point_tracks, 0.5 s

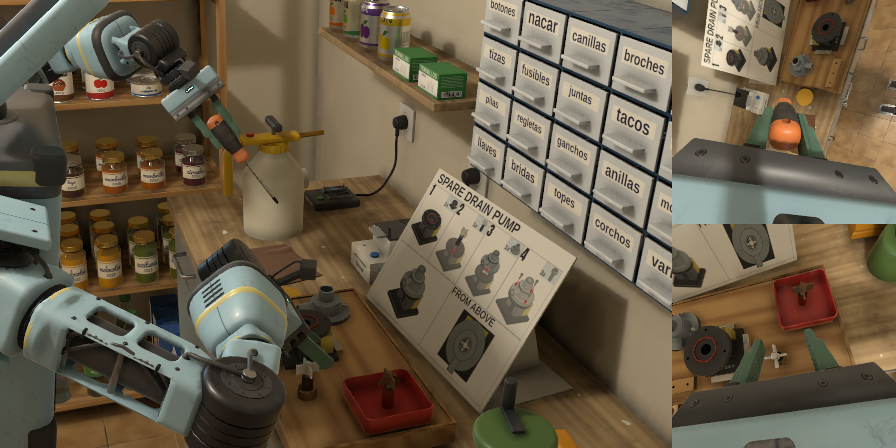R -28 195 1345, 59 62 52, 34 40 -85, 56. L -205 -164 1609, 59 78 22, -78 62 -7, 32. Base. Camera 877, 3 -91 -42
0: (268.2, 304.6, 1.282)
1: (309.1, 336.1, 1.377)
2: (324.7, 361.7, 1.313)
10: (183.7, 82.5, 1.583)
11: (213.3, 143.5, 1.607)
12: (235.6, 126.2, 1.611)
base: (0.000, 0.000, 0.000)

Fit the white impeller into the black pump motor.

0: (241.1, 302.1, 1.292)
1: (283.4, 333.9, 1.387)
2: (297.6, 359.1, 1.322)
10: (183.5, 82.4, 1.583)
11: (220.1, 138.0, 1.608)
12: (228.6, 131.4, 1.609)
